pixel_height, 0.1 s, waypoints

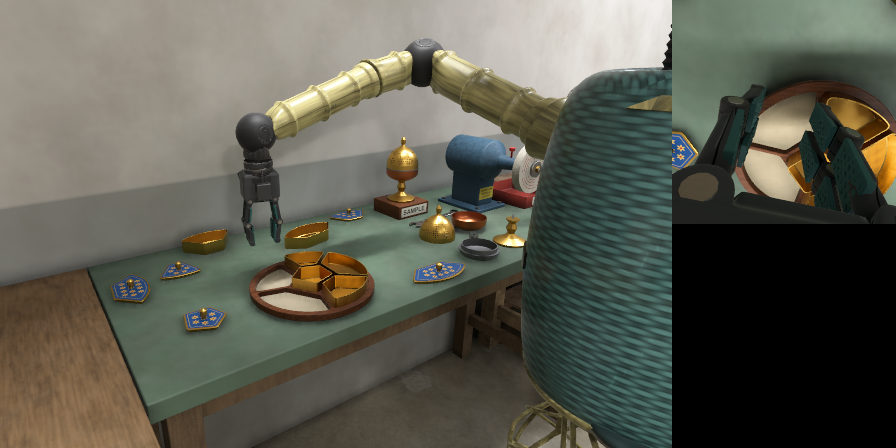R -171 387 998, 0 100 0, 94 0 35, 45. Base. Camera 499, 0 34 94, 100 1 0

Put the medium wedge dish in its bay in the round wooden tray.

R243226115501474501500 B500500500
